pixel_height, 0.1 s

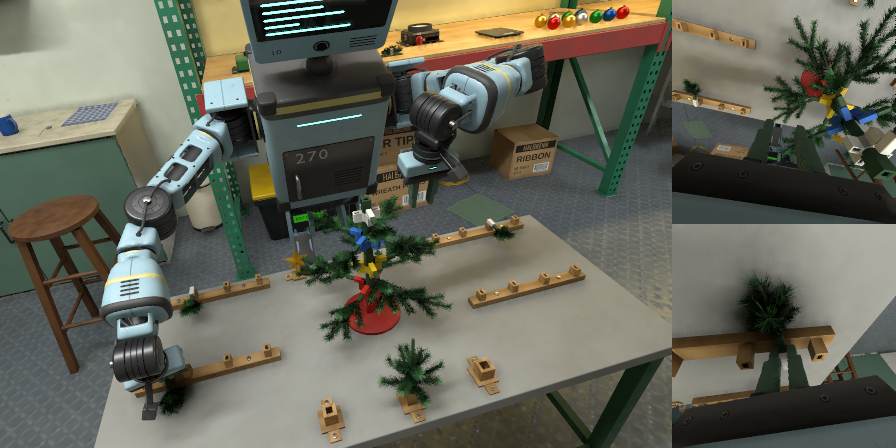R -453 732 529, -24 87 44, -89 -2 -45, 11. L 148 446 733, -5 97 22, -97 1 -24, 30. Base. Camera 769, -5 56 83, 100 9 0

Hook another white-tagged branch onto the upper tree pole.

R162374040500500501489 L422199319 B500500500
